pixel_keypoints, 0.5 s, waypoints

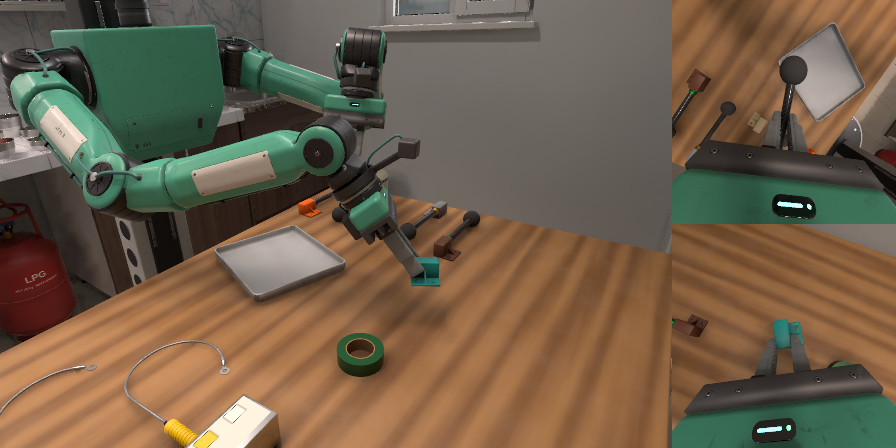R 111 56 621, 60 78 19, -11 31 -94, 20. L 24 -114 812, -12 98 14, -98 -14 15, 11. Camera 405, -4 -90 -42

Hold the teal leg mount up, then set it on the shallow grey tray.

R441395625488482595483489633 L511321483498417477509419483
